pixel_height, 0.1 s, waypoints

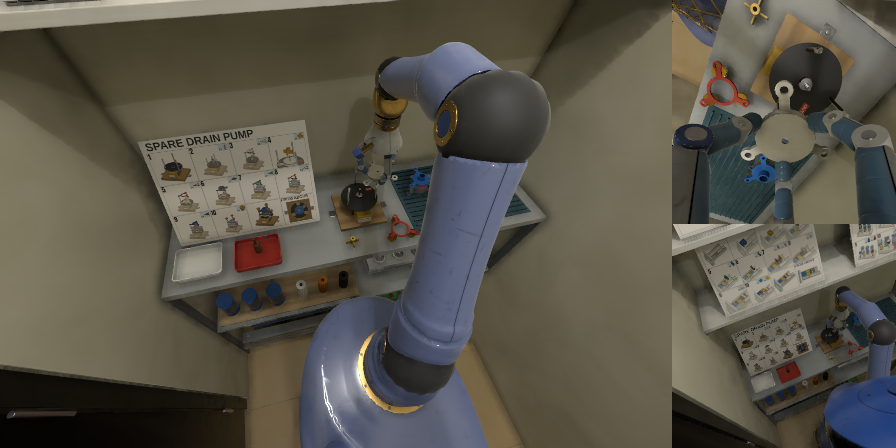R 116 504 535, 0 100 0, -23 0 97, 50, tips 0 -32 146, 28 17 146, -30 17 146. Base. Head -11 55. Camera 675, 0 81 58, 100 0 0

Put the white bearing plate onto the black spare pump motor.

R361173161500500500485t500509498i489495496m512493497 B500500500 E500499
